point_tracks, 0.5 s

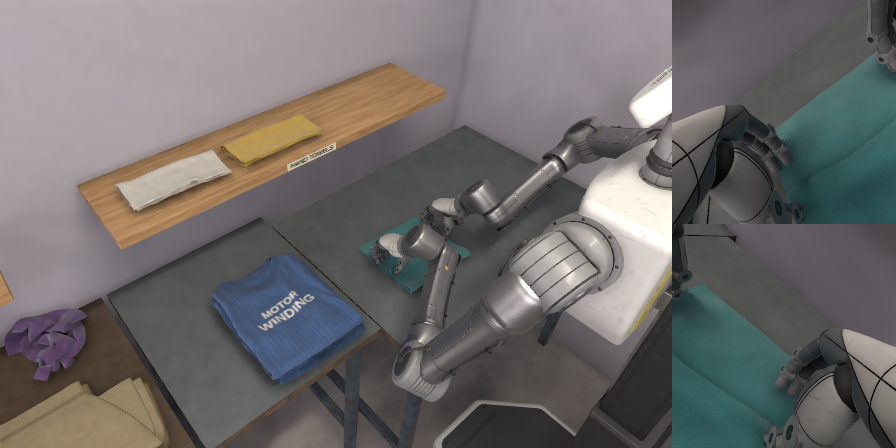R 306 25 1599, -2 73 69, -68 -51 52, 41, tips 14 22 134, 25 79 135, 7 80 135, -11 80 131. L 161 115 1513, -4 70 72, 57 60 -55, 42, tips 14 -22 134, 25 -80 135, 6 -80 135, -11 -80 131. Base. Camera 1139, 0 -74 -67
0: (440.9, 201.7, 1.517)
1: (442.4, 236.5, 1.583)
2: (426.8, 226.1, 1.615)
3: (0.014, 0.022, 0.134)
4: (0.025, 0.079, 0.135)
5: (0.007, 0.080, 0.135)
6: (-0.011, 0.080, 0.131)
10: (395.5, 234.6, 1.427)
11: (397.1, 269.5, 1.496)
12: (383.7, 255.9, 1.530)
13: (0.014, -0.022, 0.134)
14: (0.025, -0.080, 0.135)
15: (0.006, -0.080, 0.135)
16: (-0.011, -0.080, 0.131)
base: (0.000, 0.000, 0.000)

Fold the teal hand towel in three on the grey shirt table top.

0: (432.2, 195.2, 1.538)
1: (434.1, 229.7, 1.605)
2: (418.9, 219.6, 1.637)
5: (0.007, 0.079, 0.135)
10: (384.9, 230.2, 1.448)
11: (386.6, 264.6, 1.518)
12: (373.7, 251.1, 1.552)
15: (0.006, -0.079, 0.135)
